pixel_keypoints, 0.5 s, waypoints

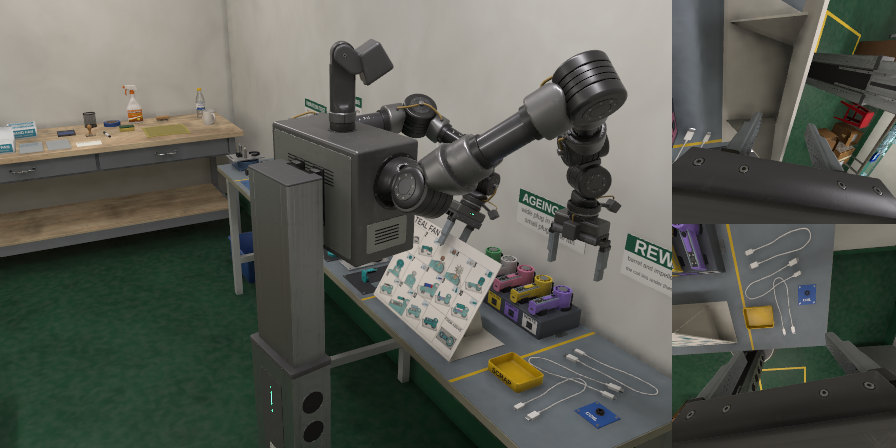R 542 94 1382, 1 92 38, 57 31 -76, 110. L 338 58 1802, -44 89 13, -78 -32 -54, 60. Base. Camera 1782, -1 -92 -38

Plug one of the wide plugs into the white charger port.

R744487500 L630476500607526506616532494 B500500500
